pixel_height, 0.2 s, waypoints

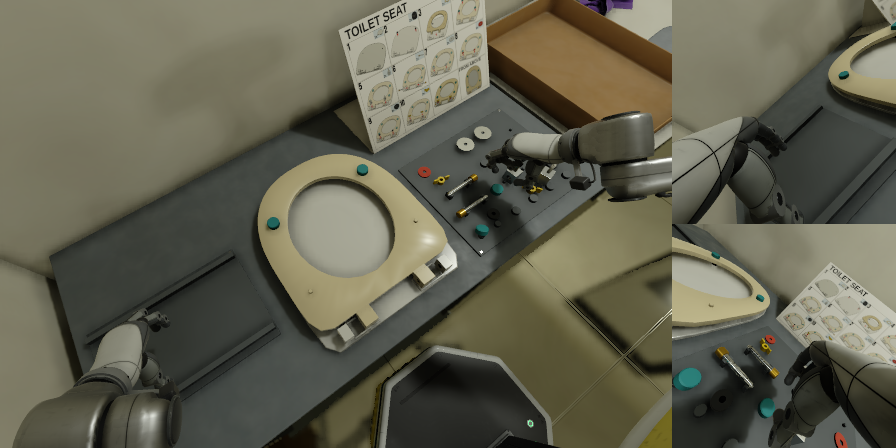R 360 656 447, -2 100 2, -75 -3 66, 22, tips 15 24 122, 17 78 123, 7 47 80, -11 44 71. L -324 608 70, 0 100 0, 40 0 -92, 83, tips 10 -1 134, 25 -101 135, 7 -101 136, -11 -43 71. Base. Camera 711, -4 89 46, 100 4 0

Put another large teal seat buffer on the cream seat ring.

R502181039500504500499t501500501i500500500m500500499r500500499 L163351103500500500501t500500500i500500500m500500500r500500500
